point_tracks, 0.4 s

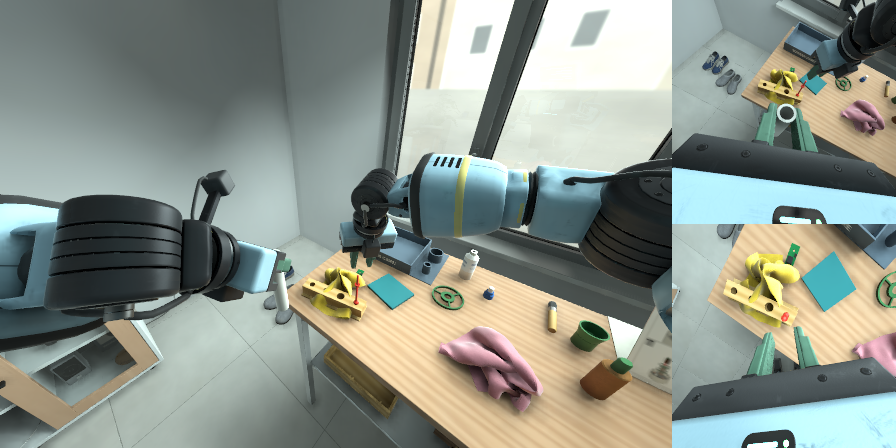R 62 92 550, -4 70 71, 99 -8 14, 28. L -97 62 363, 29 19 94, 93 19 -32, 21. Base. Camera 567, 0 -86 -52
0: (367.6, 226.9, 0.464)
1: (350.6, 261.8, 0.546)
2: (369.9, 259.8, 0.553)
10: (216.6, 258.0, 0.250)
11: (285.7, 264.7, 0.356)
12: (264.4, 258.3, 0.370)
base: (0.000, 0.000, 0.000)

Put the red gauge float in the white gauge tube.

0: (366.6, 225.1, 0.471)
1: (350.0, 259.7, 0.553)
2: (369.1, 257.9, 0.560)
10: (216.7, 258.2, 0.250)
11: (280.4, 263.1, 0.359)
12: (269.8, 260.0, 0.366)
